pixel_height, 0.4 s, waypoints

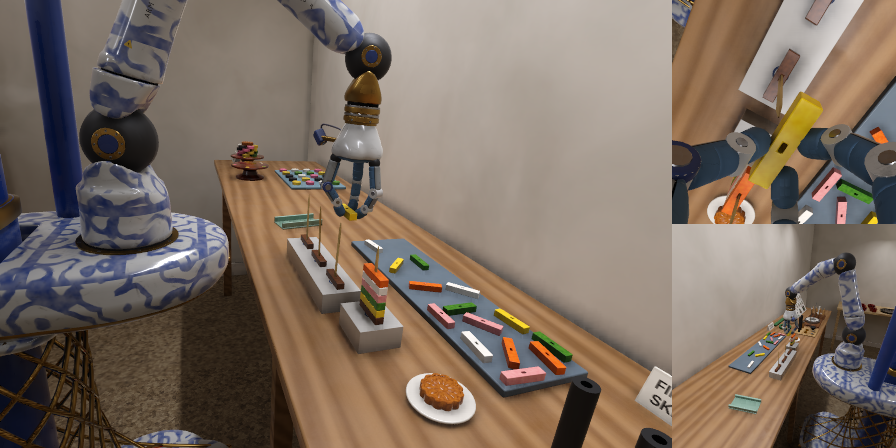R 41 193 685, -3 100 -1, 94 3 33, 20, tips 0 -18 146, 15 9 146, -15 9 146. Base. Camera 383, 2 31 95, 100 -7 0

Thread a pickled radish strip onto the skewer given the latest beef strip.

R346209187499500501485t500504499i498498499m502497499 B500500500
